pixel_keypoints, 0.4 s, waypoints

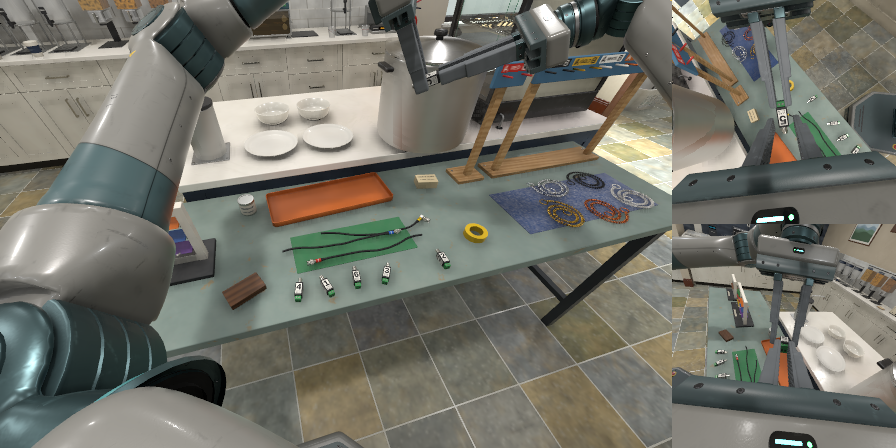R 206 -282 510, -86 14 49, 21 -78 59, 13. L 165 -278 529, 46 62 64, -21 78 -60, 35. Camera 1385, 0 -71 -70

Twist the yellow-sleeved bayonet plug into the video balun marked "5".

R694229484616277492615271480 L550251641560348630566328620
